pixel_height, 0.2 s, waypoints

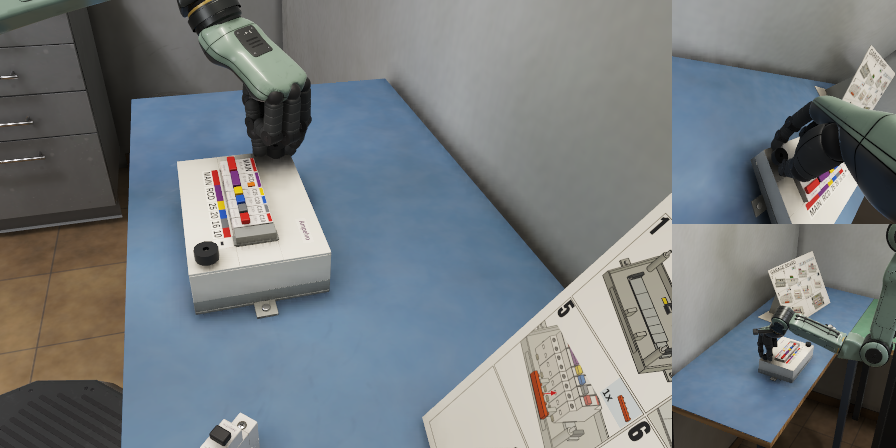R -69 370 651, 0 100 0, 82 0 -57, 1, tips 6 40 149, 34 68 150, 8 53 85, -14 50 75. Base. Camera 451, 2 61 79, 100 -3 0

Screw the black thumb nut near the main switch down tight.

R275143081500500500499t513506498i493493496m500500500r500500499 B500500500
